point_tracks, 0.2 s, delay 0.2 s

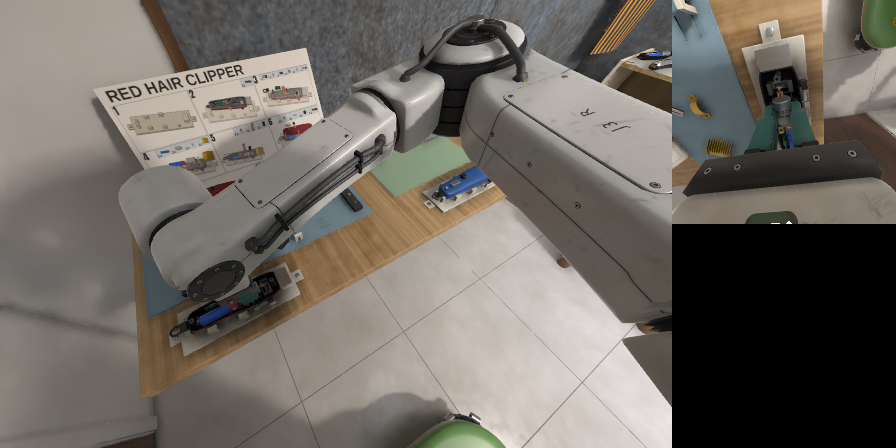R -164 119 413, 0 58 81, 49 71 -51, 23. Base. Head -28 54. Camera 1305, 0 -58 -81
0: (217.3, 257.9, 0.315)
1: (241.7, 278.3, 0.424)
2: (248.6, 298.5, 0.402)
base: (0.000, 0.000, 0.000)
head: (-0.488, 0.950)

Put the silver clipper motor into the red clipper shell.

0: (219.7, 259.4, 0.320)
1: (243.4, 280.0, 0.428)
2: (249.7, 298.3, 0.408)
